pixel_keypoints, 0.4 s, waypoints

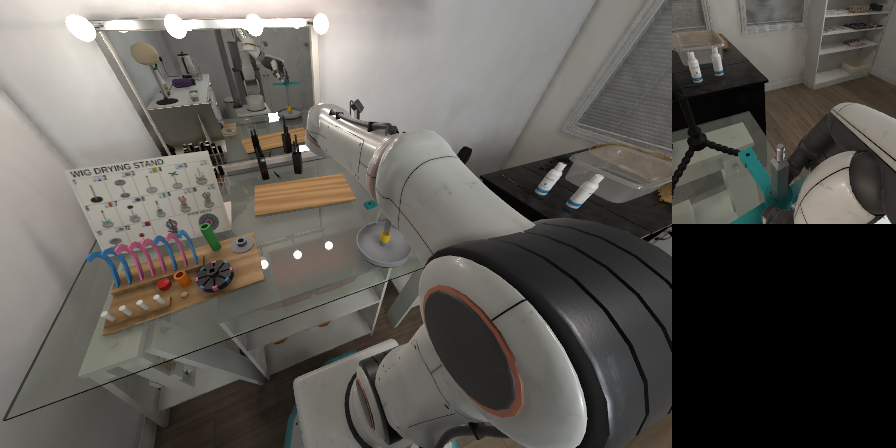R 170 -95 647, 22 28 93, 91 28 -30, 13, tips 22 43 176, 22 91 178, 10 64 89, -14 61 79, -31 59 72. Base. Camera 632, 0 -72 -69

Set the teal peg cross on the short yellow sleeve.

R552466622548486599554489606t504530490i505471489m500500500r500500500l501499500 B500500500
